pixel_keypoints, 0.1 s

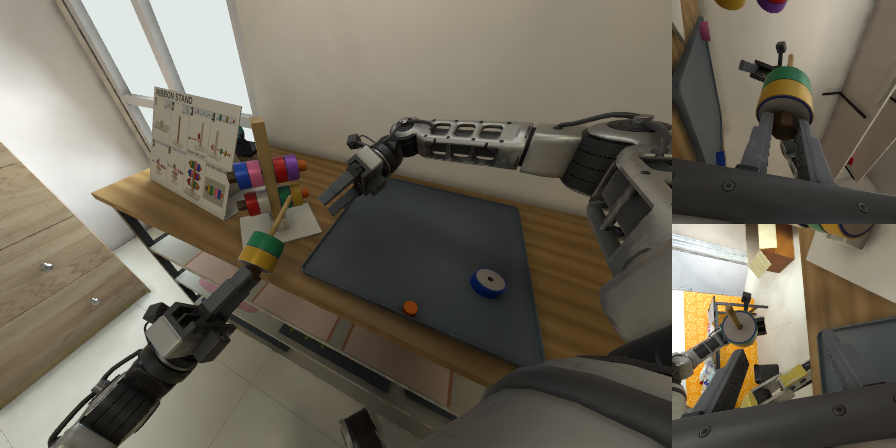R -12 -40 457, -76 65 0, 16 19 97, 75. L -140 85 354, 64 -71 30, -6 -44 -90, 22. Base. Head -23 42. Camera 415, 0 -74 -67

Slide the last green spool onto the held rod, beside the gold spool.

R547397540500446590509458574 L334649515400559536404562481 B500500500
